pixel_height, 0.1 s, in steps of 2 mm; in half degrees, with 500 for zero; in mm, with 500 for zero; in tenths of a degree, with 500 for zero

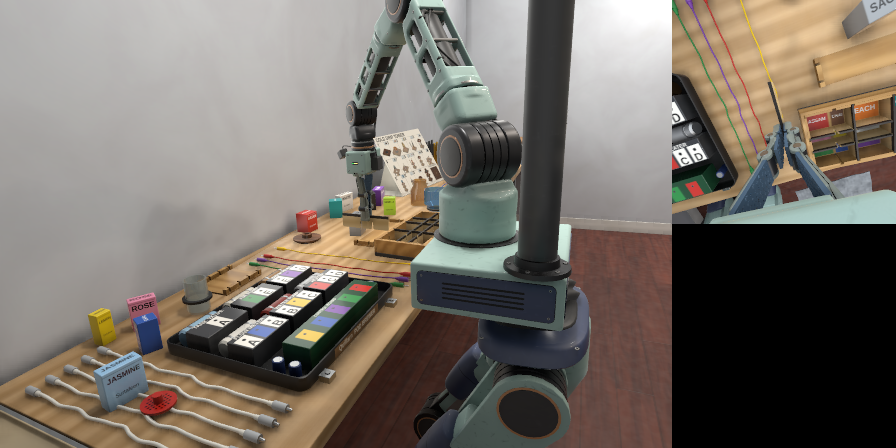R 63 335 1243, 0 100 1, 52 -1 85, 3. Base. Camera 1235, -2 28 96, 100 7 0

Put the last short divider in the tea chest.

R386210450500501500497 B500500500
